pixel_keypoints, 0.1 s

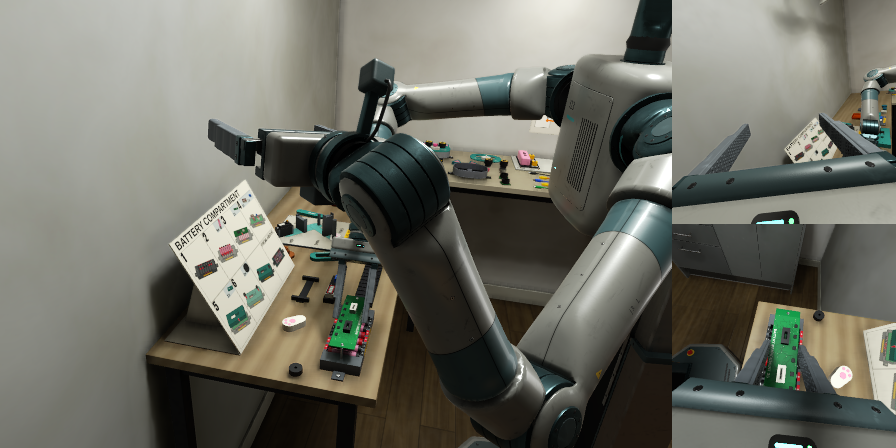R 32 200 1066, -16 97 -20, -98 -13 18, 52. L -80 -112 603, -49 -33 81, 86 -5 50, 128. Camera 1556, 4 -90 -42

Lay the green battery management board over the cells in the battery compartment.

R521568510527652511500645509 L479394500487367500376360500
